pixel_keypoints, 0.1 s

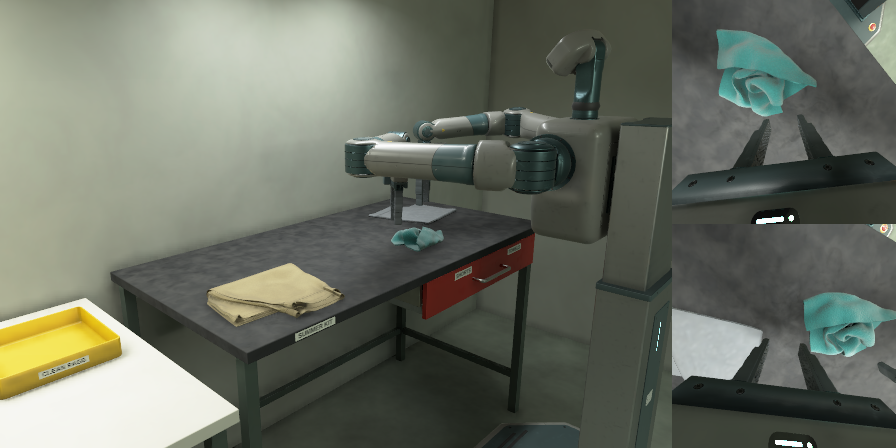R 325 -88 2002, 2 96 27, -51 24 -83, 55. L 204 -17 1813, 2 96 27, 10 26 -96, 50. Base. Camera 1432, -2 -96 -27

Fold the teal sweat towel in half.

R583421499586466500579472500 L559447508562502508556494508
